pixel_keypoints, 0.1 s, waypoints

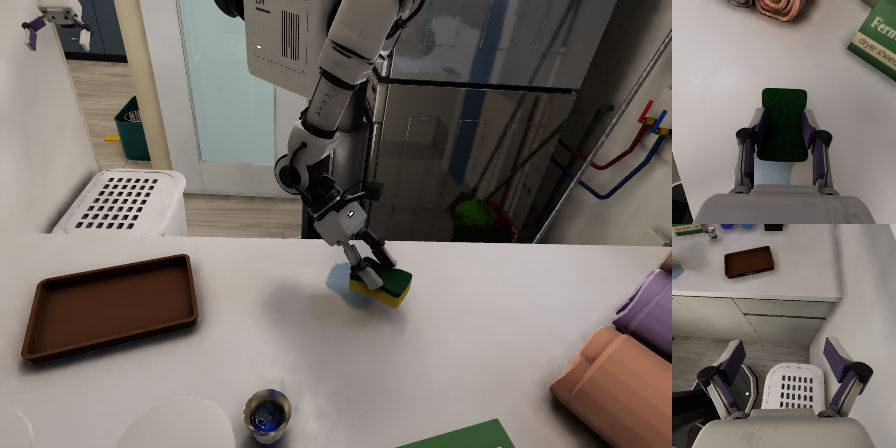R -620 -392 896, 11 96 -24, -98 7 -17, 96. L 76 80 691, 62 78 9, -50 48 -71, 45. Camera 1475, 8 -78 -62

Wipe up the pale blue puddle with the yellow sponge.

R226170500251237500194236500 L491467560515564563534542543
